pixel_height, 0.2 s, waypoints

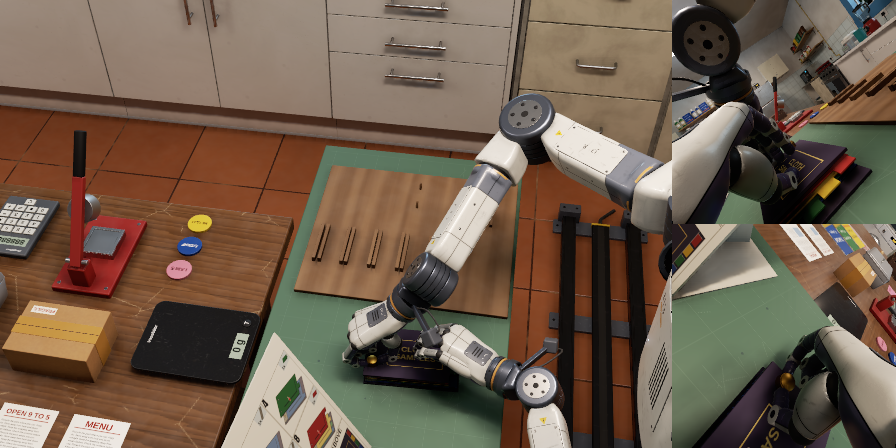R 15 1280 924, 1 100 0, -99 1 -13, 5, tips 18 32 106, 19 61 107, 7 44 63, -10 42 56, -22 41 51. L 126 1255 935, -56 71 43, 56 70 -44, 14, tips 15 -33 123, 21 -62 126, 4 -62 125, -12 -63 122, -28 -65 109. Base. Camera 1304, -3 71 71, 100 4 0

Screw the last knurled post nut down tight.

R370363023500555500495t501507496i501491496m500500500r500500500l500500500 L431353037498500499528t498527503i500500500m500500500r500499500 B500500500
